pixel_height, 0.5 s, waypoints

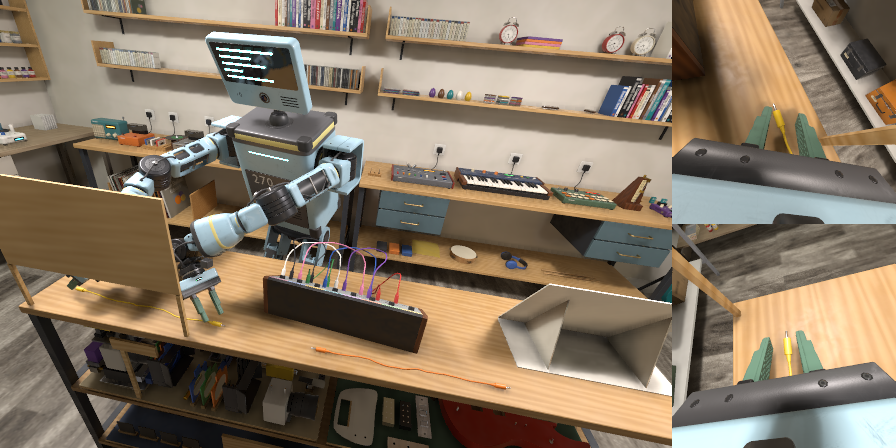R -752 677 766, -70 71 10, 15 1 99, 34. L -302 678 663, 52 71 -48, -68 -1 -74, 34. Base. Camera 719, 4 47 88, 100 -8 0

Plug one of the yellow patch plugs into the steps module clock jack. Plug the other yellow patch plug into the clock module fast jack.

R080284027499499500485 L213316027501501500493 B500500500
